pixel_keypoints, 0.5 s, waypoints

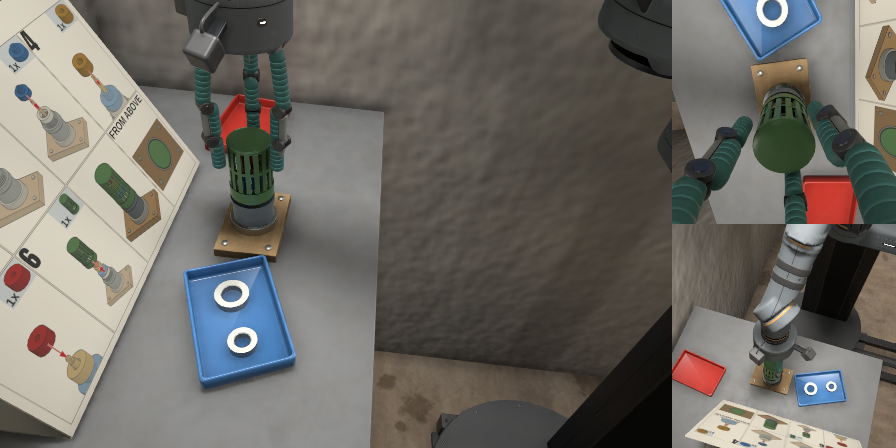R -102 -90 586, -7 71 70, -86 31 -40, 61. Base. Camera 485, 7 -71 -70

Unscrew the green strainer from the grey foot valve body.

R407242499441405449388366551 B500500500
